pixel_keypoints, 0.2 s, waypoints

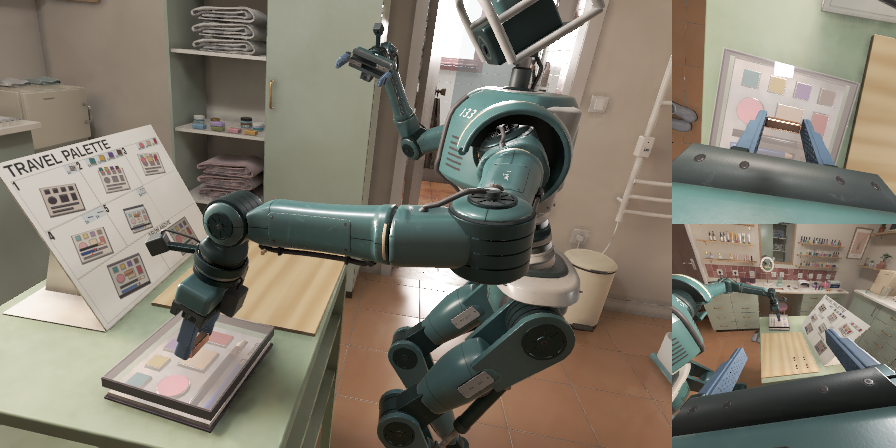R 61 -393 1134, -38 53 -76, -89 -44 13, 110. L -204 165 633, -37 83 42, 27 -33 90, 47. Base. Camera 460, 8 -93 -37

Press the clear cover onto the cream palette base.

R537257500 L381574503371654497348689509 B499500500
